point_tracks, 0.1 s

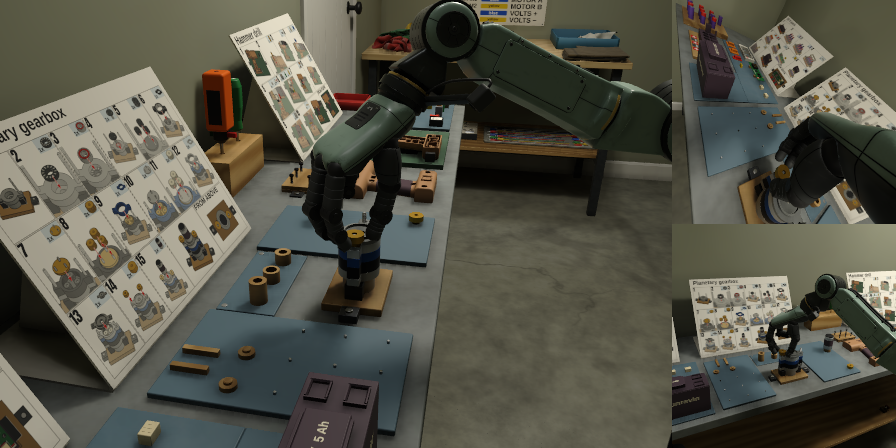R 26 9 778, 0 91 42, -90 18 -39, 26, tips 19 33 149, 31 79 150, 8 79 150, -13 49 80. Camera 437, 0 -91 -42
0: (357.5, 137.0, 0.728)
1: (372.2, 226.6, 0.787)
2: (339.0, 233.4, 0.769)
3: (0.019, 0.033, 0.149)
4: (0.031, 0.079, 0.150)
5: (0.008, 0.079, 0.150)
6: (-0.013, 0.049, 0.080)

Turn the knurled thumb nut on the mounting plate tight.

0: (357.5, 136.4, 0.728)
1: (372.3, 226.2, 0.787)
2: (339.4, 232.9, 0.769)
3: (0.019, 0.034, 0.149)
